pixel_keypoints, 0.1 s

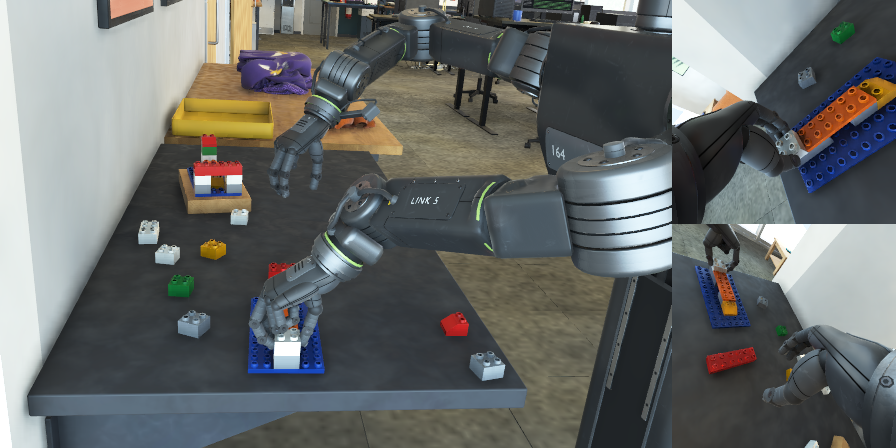R -62 -62 1091, -7 94 35, -75 18 -64, 51, tips 12 7 105, 20 71 105, 5 72 105, -8 34 55, -18 33 50. L -62 142 823, -7 94 35, 99 4 11, 25, tips 13 -20 104, 20 -58 105, 6 -58 105, -9 -36 47, -19 -35 43. Base. Camera 465, 7 -94 -35

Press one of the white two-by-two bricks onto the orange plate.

R432361472451466469408473476t500500500i500500500m500501500r500500500l500500500 L454533498465665497433664498t500501500i500499500m499500500r500500500l500500500 B500500500
